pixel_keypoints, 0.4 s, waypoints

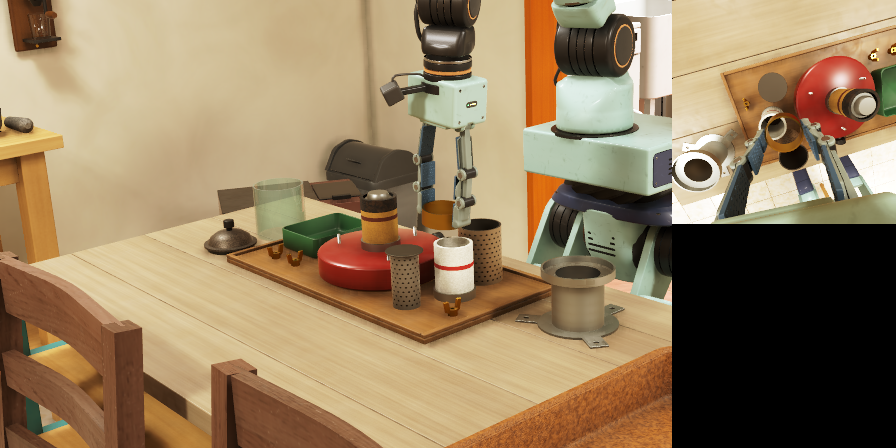R 149 -27 1478, 1 93 36, -60 -28 75, 59. Base. Camera 547, -7 -96 -29

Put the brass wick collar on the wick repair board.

R620367492634502495600481491 B500500500
